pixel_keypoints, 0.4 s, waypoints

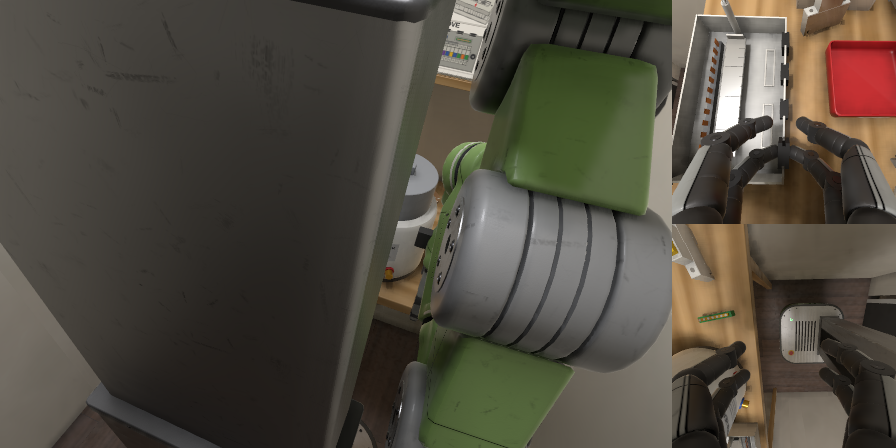R 163 120 662, -8 73 68, -34 62 -71, 84, tips 19 -50 147, 18 50 147, -18 50 147, -18 -49 147. L -82 -86 950, -52 50 70, 35 -62 70, 25, tips 18 20 146, 18 -20 147, -18 -12 145, -18 12 145. Base. Camera 1442, 8 -73 -68

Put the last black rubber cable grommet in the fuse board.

R614531500599570503588641497t500500500i500500500m500500500r500500500 L489405505470441507461459502t500501500i500500500m500517492r500483492 B500500500
